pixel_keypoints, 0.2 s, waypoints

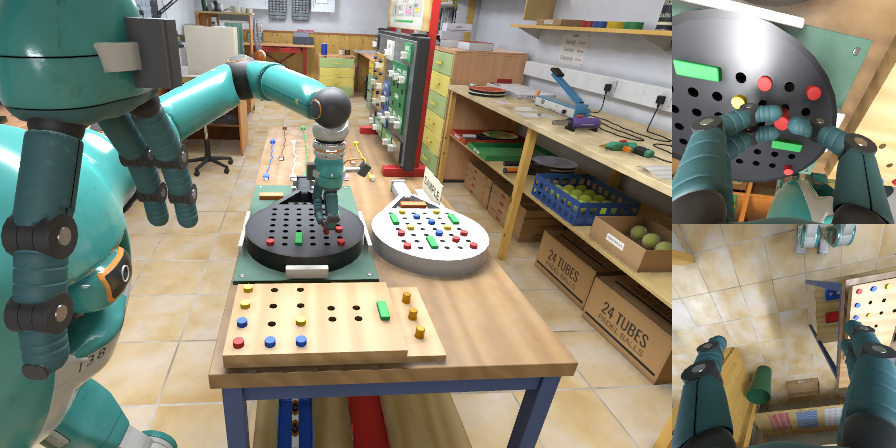R -128 20 256, -4 90 44, 4 -44 90, 126, tips 0 -75 146, 12 74 147, -12 74 147. L -19 3 853, -4 90 44, 21 44 -87, 6, tips 0 12 129, 12 -10 131, -12 -11 131. Base. Camera 445, 4 -90 -44

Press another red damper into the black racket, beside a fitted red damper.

R244229500 L492418499491505503489499497t500492496i500508495m500509494
